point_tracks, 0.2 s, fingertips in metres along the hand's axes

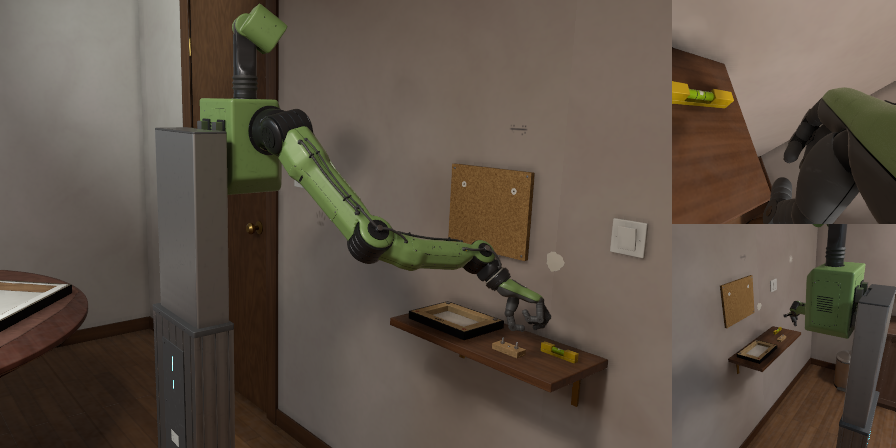R 471 264 1542, 9 99 -8, 97 -11 -20, 9, tips 17 29 106, 18 62 106, 6 44 74, -10 40 66. Base. Camera 1517, 2 -98 -19
0: (523.3, 282.5, 1.552)
1: (523.1, 332.4, 1.545)
2: (535.3, 331.5, 1.539)
3 thumb: (0.017, 0.029, 0.106)
4 index: (0.018, 0.062, 0.106)
5 middle: (0.006, 0.044, 0.074)
6 ring: (-0.010, 0.040, 0.066)
base: (0.000, 0.000, 0.000)

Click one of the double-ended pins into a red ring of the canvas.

0: (522.1, 280.8, 1.605)
1: (517.6, 328.4, 1.603)
2: (526.9, 328.7, 1.598)
3 thumb: (0.018, 0.035, 0.104)
4 index: (0.019, 0.057, 0.105)
5 middle: (0.006, 0.044, 0.073)
6 ring: (-0.010, 0.040, 0.065)
